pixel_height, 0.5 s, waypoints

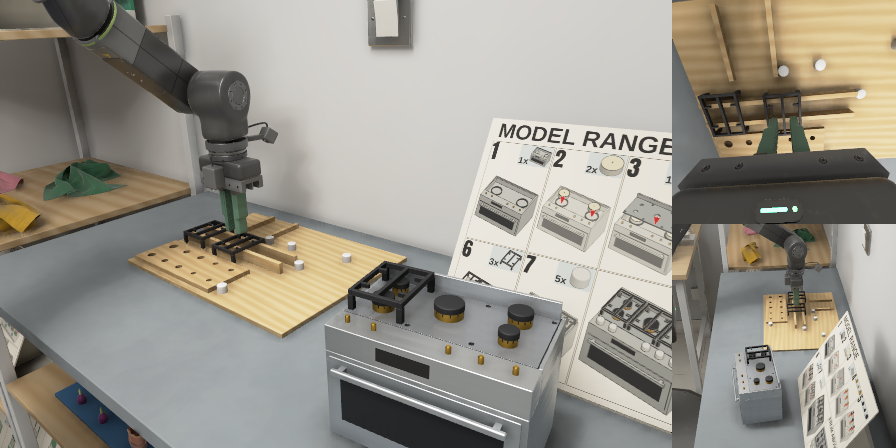R -189 327 863, 0 100 0, 76 0 -65, 16. Base. Camera 393, -1 36 93, 100 4 0

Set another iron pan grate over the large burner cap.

R237237040 B500500500
